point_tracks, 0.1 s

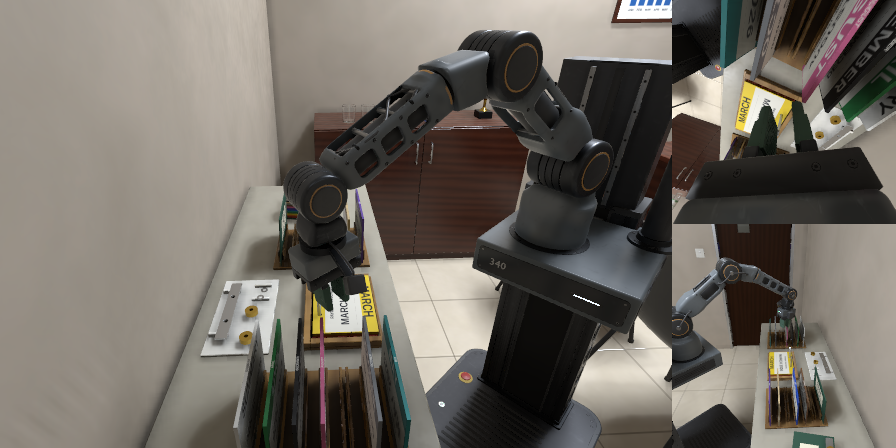R -7 115 630, 12 85 52, -80 39 -45, 22. Base. Camera 569, -1 -89 -46
0: (320.7, 232.2, 0.567)
1: (341.1, 287.8, 0.639)
2: (320.3, 300.0, 0.620)
base: (0.000, 0.000, 0.000)

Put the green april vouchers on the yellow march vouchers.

0: (308.7, 230.4, 0.564)
1: (331.7, 293.8, 0.621)
2: (308.2, 303.6, 0.604)
